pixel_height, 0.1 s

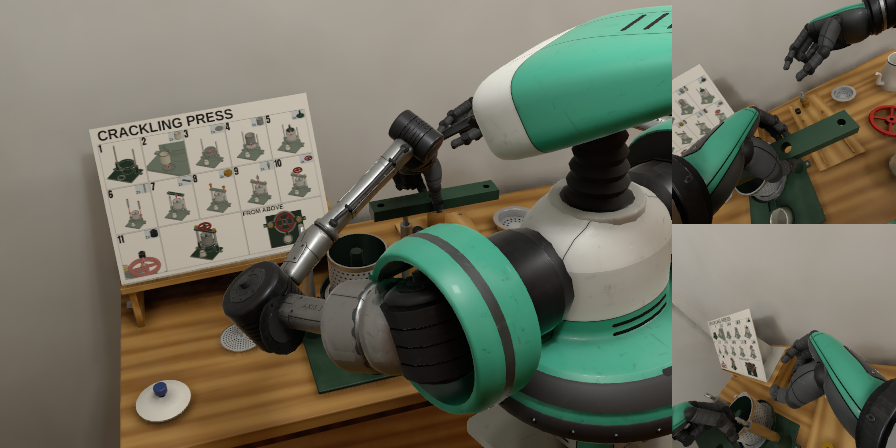R 163 652 1241, -84 43 -34, -38 -1 92, 24, tips 15 19 124, 15 74 126, 7 43 74, -10 40 66, -21 39 59. L 116 692 1094, 24 97 7, 24 1 -97, 30, tips 15 -24 124, 23 -69 126, 7 -69 125, -10 -43 56, -22 -42 51. Base. Camera 977, -4 56 83, 100 7 0

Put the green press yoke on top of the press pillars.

R449135326500500500501t500500500m500501500l500500500 L395192297500499500485t503469489i498516495m499515494r500500500l501501501
